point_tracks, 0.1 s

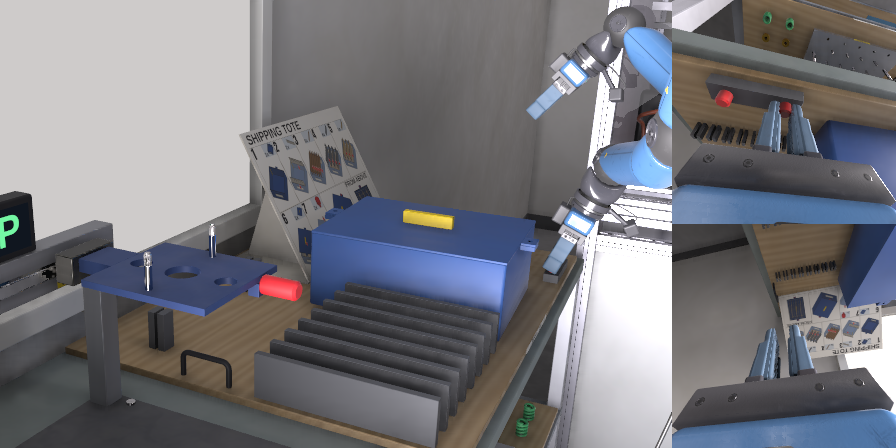R 403 -229 1563, -61 62 48, -42 26 -87, 16. L 419 76 1500, -39 82 42, -40 26 -88, 15. Base. Camera 549, 3 -95 -30
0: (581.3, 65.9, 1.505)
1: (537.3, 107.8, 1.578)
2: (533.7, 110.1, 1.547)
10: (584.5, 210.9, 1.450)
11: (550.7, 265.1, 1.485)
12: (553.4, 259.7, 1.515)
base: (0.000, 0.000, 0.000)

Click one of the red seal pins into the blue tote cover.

0: (581.3, 65.9, 1.505)
1: (537.3, 107.8, 1.578)
2: (533.7, 110.2, 1.547)
10: (585.8, 200.1, 1.444)
11: (552.4, 253.8, 1.485)
12: (554.0, 250.7, 1.503)
